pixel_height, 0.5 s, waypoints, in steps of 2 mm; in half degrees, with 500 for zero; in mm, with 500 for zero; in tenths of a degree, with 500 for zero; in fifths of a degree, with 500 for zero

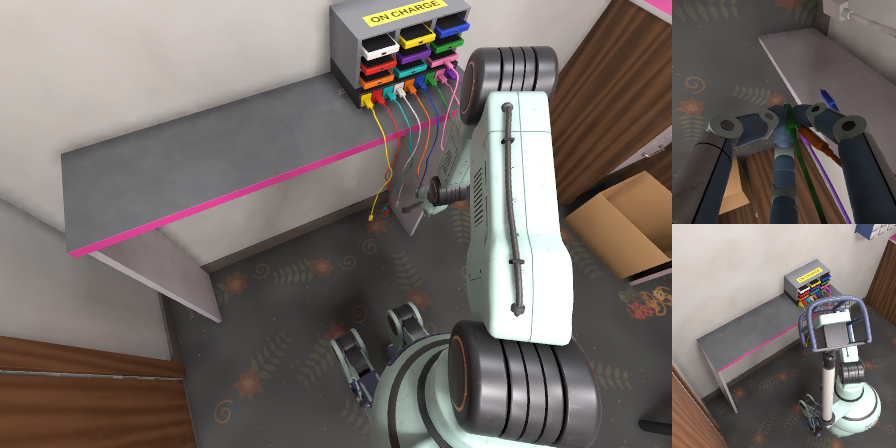R 296 853 533, 7 91 40, 11 -40 91, 3, tips 0 -5 146, 8 11 147, -10 6 148. Base. Head -25 62. Camera 1389, 0 88 47, 100 0 0

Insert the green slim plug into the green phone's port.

R429198285494501496497t500517489i487484490m508495496 B500500500 E501499
